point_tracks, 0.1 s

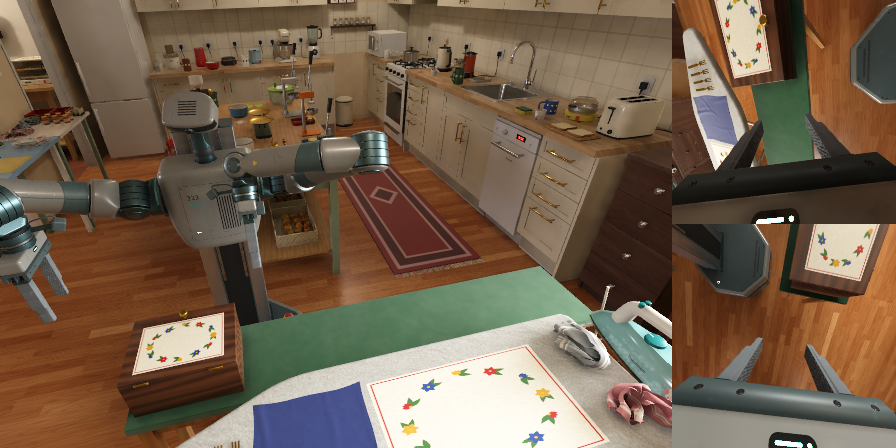R -658 185 855, 4 84 54, 29 50 -81, 79. L -218 100 995, 14 98 11, -21 -8 97, 78. Base. Camera 1633, -3 -84 -54
0: (28.5, 262.0, 0.790)
1: (60.6, 288.5, 0.895)
2: (46.3, 317.3, 0.814)
10: (247.8, 216.2, 0.982)
11: (254.9, 256.6, 1.043)
12: (255.0, 263.0, 0.947)
base: (0.000, 0.000, 0.000)

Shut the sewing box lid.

0: (28.7, 262.2, 0.790)
1: (60.8, 288.6, 0.895)
2: (46.5, 317.5, 0.815)
10: (261.1, 211.2, 0.981)
11: (267.5, 250.3, 1.049)
12: (269.1, 258.4, 0.954)
